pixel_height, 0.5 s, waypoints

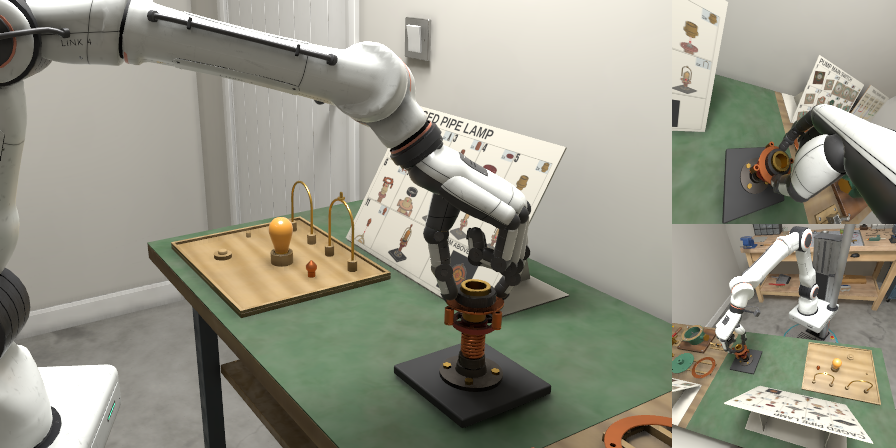R 174 404 863, 0 100 0, 100 0 -9, 27, tips 16 33 177, 26 100 178, 9 64 99, -14 58 89, -30 57 80. Camera 554, 0 35 94, 100 1 0

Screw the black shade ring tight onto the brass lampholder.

R475283151500500500507t497496500i503504500m500500500r500500500l500500499
